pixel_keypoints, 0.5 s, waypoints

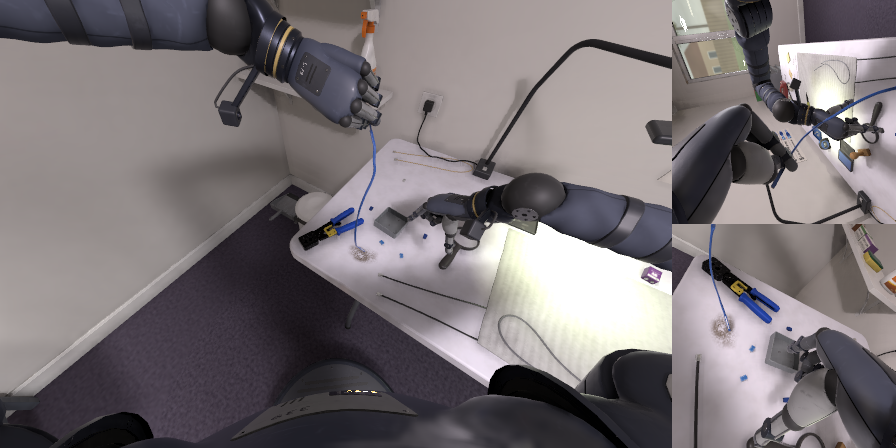R 224 21 541, 0 62 78, -58 -64 51, 72, tips 15 -12 123, 15 105 124, 6 44 75, -10 40 66, -21 39 60. L 55 -160 354, 69 1 72, -53 -67 52, 0, tips 8 -54 119, 19 -36 119, 6 -46 64, -10 -43 56, -22 -42 51. Base. Head -6 52. Camera 1320, 0 -62 -78

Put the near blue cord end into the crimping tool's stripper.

R610458500606529503578495497t500500500i500500500m500500500r500500500l500500500 L461353644512382609519390612t509489496i501506496m500501500r500500500l500500500 B500500500
